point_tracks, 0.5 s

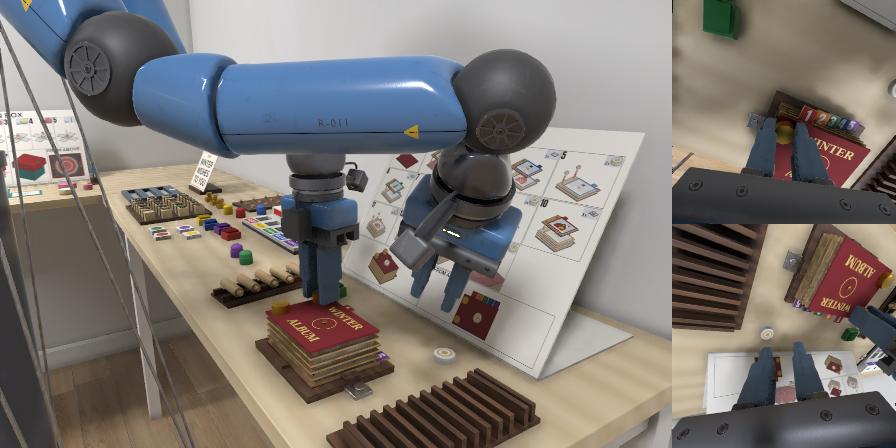R 106 68 520, -7 70 71, -86 -39 31, 24. L -20 86 642, 2 97 26, 69 17 -70, 21. Base. Camera 317, -2 -97 -26
0: (463.9, 204.7, 0.435)
1: (454.6, 296.9, 0.513)
2: (416.3, 278.9, 0.527)
10: (317.2, 198.7, 0.611)
11: (330.8, 293.2, 0.627)
12: (309.6, 284.6, 0.656)
base: (0.000, 0.000, 0.000)

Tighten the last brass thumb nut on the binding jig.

0: (464.1, 204.9, 0.435)
1: (454.8, 297.1, 0.513)
2: (416.5, 279.1, 0.527)
10: (317.6, 198.8, 0.611)
11: (315.4, 293.8, 0.627)
12: (324.8, 284.4, 0.657)
